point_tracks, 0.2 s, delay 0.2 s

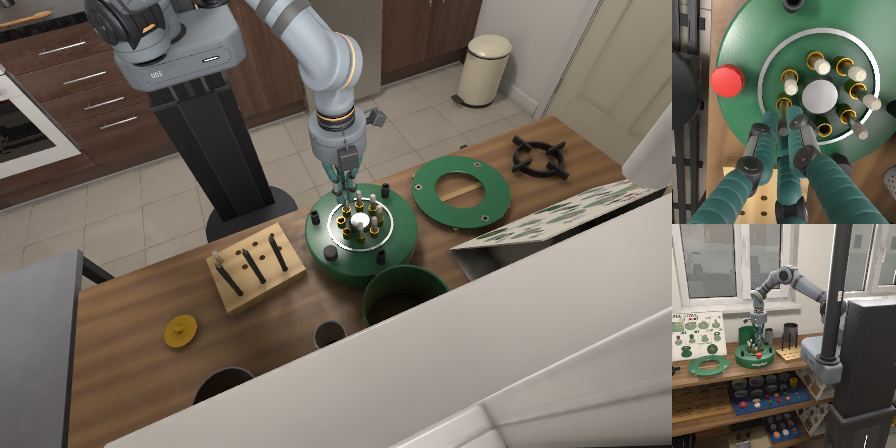R 19 -63 715, 9 57 82, 97 15 -21, 11. Base. Camera 687, -9 -57 -82
0: (339.1, 152.9, 0.617)
1: (336.7, 193.0, 0.718)
2: (350.4, 194.9, 0.712)
base: (0.000, 0.000, 0.000)

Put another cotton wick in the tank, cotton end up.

0: (339.7, 159.6, 0.631)
1: (338.0, 198.2, 0.732)
2: (350.2, 199.9, 0.726)
